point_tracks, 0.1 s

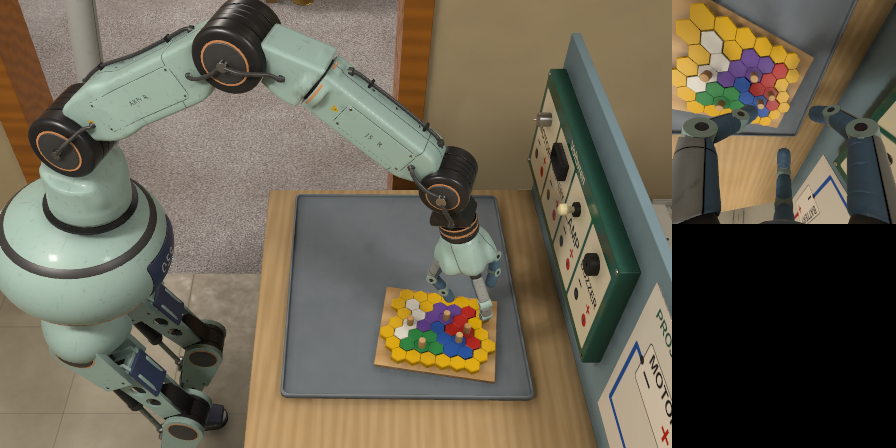R 228 118 1203, 27 72 64, 92 0 -39, 65, tips 0 -42 147, 35 20 147, -35 20 147. Base. Camera 1898, -1 -69 -72
0: (462.1, 243.7, 1.127)
1: (448.2, 294.0, 1.220)
2: (499.8, 295.8, 1.187)
3: (0.000, -0.042, 0.147)
4: (0.035, 0.020, 0.147)
5: (-0.035, 0.020, 0.147)
base: (0.000, 0.000, 0.000)

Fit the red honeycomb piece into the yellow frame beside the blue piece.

0: (434.0, 227.5, 1.122)
1: (435.4, 283.8, 1.210)
2: (491.7, 276.1, 1.160)
3: (0.000, -0.047, 0.147)
4: (0.041, 0.024, 0.147)
5: (-0.040, 0.023, 0.146)
